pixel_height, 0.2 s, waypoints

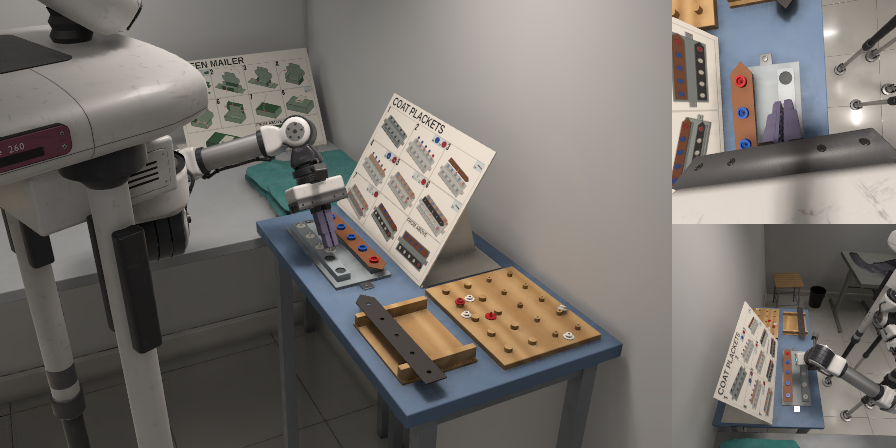R -17 680 1241, 27 86 -44, -85 0 -53, 3. Camera 741, 0 46 89, 100 1 0

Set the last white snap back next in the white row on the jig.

R329242058501500500497
